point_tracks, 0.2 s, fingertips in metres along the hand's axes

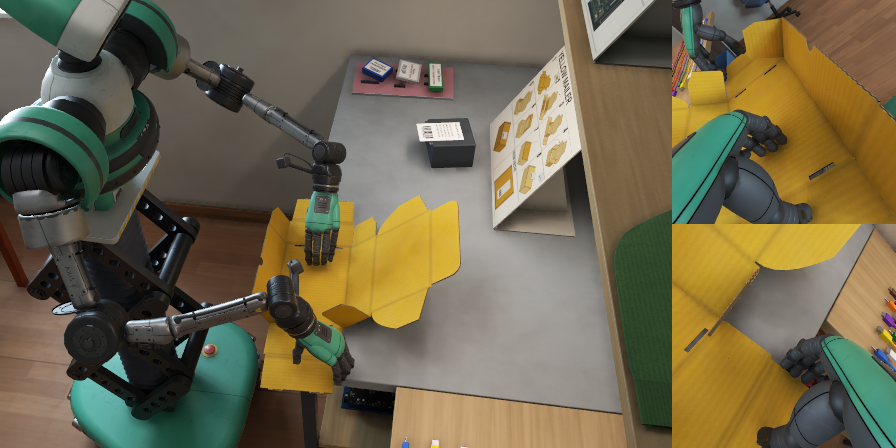R -36 275 1409, -22 69 69, 97 20 11, 68, tips 15 7 125, 21 91 125, 4 88 125, -13 88 122, -28 90 109. L -50 52 1648, -4 72 69, 11 -68 72, 70, tips 16 -6 125, 21 -92 126, 4 -91 126, -12 -92 122, -27 -92 108. Base. Camera 2000, -1 -72 -70
0: (329.9, 326.0, 1.326)
1: (294.9, 357.8, 1.404)
2: (338.2, 365.9, 1.413)
3 thumb: (0.015, 0.007, 0.125)
4 index: (0.021, 0.091, 0.125)
5 middle: (0.004, 0.088, 0.125)
6 ring: (-0.013, 0.088, 0.122)
7 little: (-0.028, 0.090, 0.109)
10: (314.7, 206.9, 1.565)
11: (315.9, 231.8, 1.680)
12: (310.8, 259.3, 1.615)
13 thumb: (0.016, -0.006, 0.125)
14 index: (0.021, -0.092, 0.126)
15 middle: (0.004, -0.091, 0.126)
16 ring: (-0.012, -0.092, 0.122)
17 little: (-0.027, -0.092, 0.108)
base: (0.000, 0.000, 0.000)

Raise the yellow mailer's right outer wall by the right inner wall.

0: (325.5, 327.8, 1.332)
1: (290.2, 358.9, 1.408)
2: (331.5, 367.3, 1.419)
3 thumb: (0.016, 0.006, 0.125)
4 index: (0.021, 0.085, 0.126)
6 ring: (-0.013, 0.087, 0.122)
10: (314.9, 209.3, 1.571)
11: (315.6, 232.9, 1.688)
12: (310.5, 260.9, 1.624)
13 thumb: (0.015, -0.002, 0.125)
15 middle: (0.004, -0.084, 0.126)
17 little: (-0.027, -0.094, 0.108)
